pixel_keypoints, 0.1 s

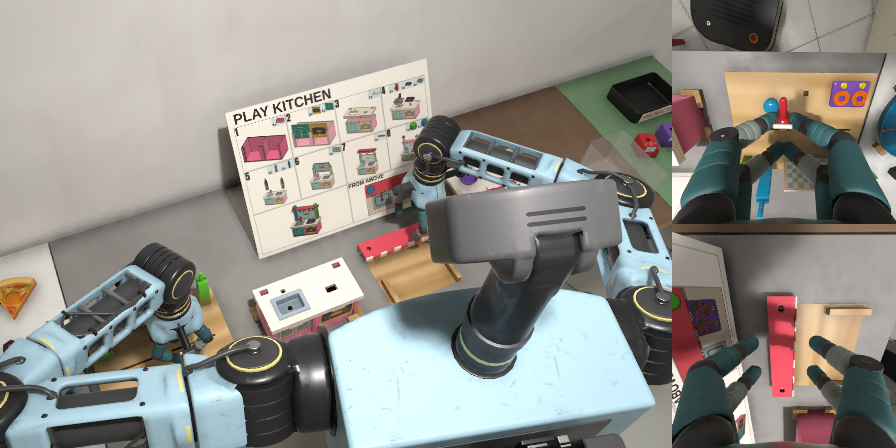R 158 -10 1317, -7 60 80, 44 74 -51, 51, tips 19 -34 131, 19 34 131, -19 34 131, -19 -34 131. L -254 199 1094, -7 60 80, -90 31 -32, 7, tips 19 11 130, 19 -12 131, -19 -5 130, -19 5 130. Base. Camera 1109, 7 -60 -80

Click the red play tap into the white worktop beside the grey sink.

R589432501568470502588512499t500500500i500500500m500500500r500499500 L370580511370640511381634509t500485492i500525486m500522486r500478487 B500500500
